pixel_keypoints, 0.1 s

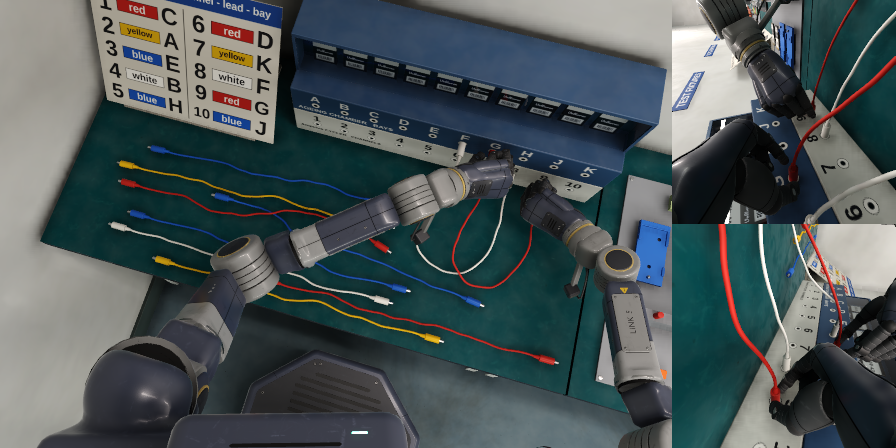R 402 -67 1154, 21 -62 76, -96 -27 5, 4, tips 16 33 124, 16 60 126, 7 45 63, -10 43 56, -22 42 51. L 288 -118 1086, 28 -60 75, -95 -29 13, 13, tips 15 -27 124, 15 -67 125, 6 -44 74, -10 -40 66, -21 -39 59. Base. Camera 1148, -1 -28 -96

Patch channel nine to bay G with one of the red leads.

R705509486710456487693448488t499494500i499507499m500500504r500498504l501497503 L647464490645406491660412492t500500500i500500500m500500500r500500500l500500500 B500500500
